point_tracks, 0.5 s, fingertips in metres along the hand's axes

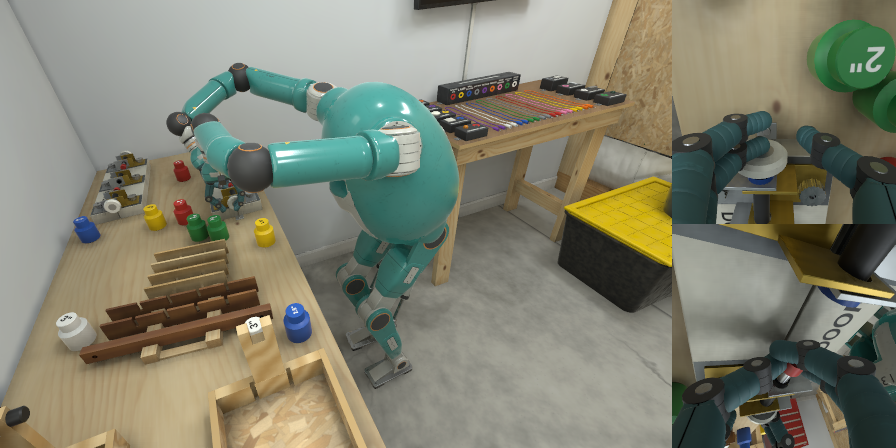R -351 -122 1132, 56 79 24, 69 -61 39, 0, tips 0 -5 142, 12 -3 140, -12 20 149. L -312 -53 1021, 8 82 57, -94 25 -24, 20, tips 0 19 146, 12 -18 147, -12 -19 147. Base. Camera 1443, -7 -82 -57
0: (202.4, 154.1, 1.104)
1: (224.1, 187.0, 1.128)
2: (229.1, 183.5, 1.136)
3 thumb: (0.000, -0.005, 0.142)
4 index: (0.012, -0.003, 0.140)
5 middle: (-0.012, 0.020, 0.149)
10: (217.2, 167.5, 0.953)
11: (221.2, 206.5, 1.016)
12: (235.1, 203.2, 1.026)
13 thumb: (0.000, 0.019, 0.146)
14 index: (0.012, -0.018, 0.147)
15 middle: (-0.012, -0.019, 0.147)
base: (0.000, 0.000, 0.000)

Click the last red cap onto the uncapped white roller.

0: (202.9, 153.5, 1.105)
1: (224.5, 186.3, 1.128)
2: (229.5, 182.8, 1.136)
3 thumb: (0.000, 0.008, 0.135)
4 index: (0.012, -0.002, 0.140)
5 middle: (-0.012, -0.006, 0.138)
10: (217.8, 167.6, 0.953)
11: (221.6, 206.4, 1.017)
12: (235.4, 203.1, 1.027)
15 middle: (-0.012, -0.017, 0.147)
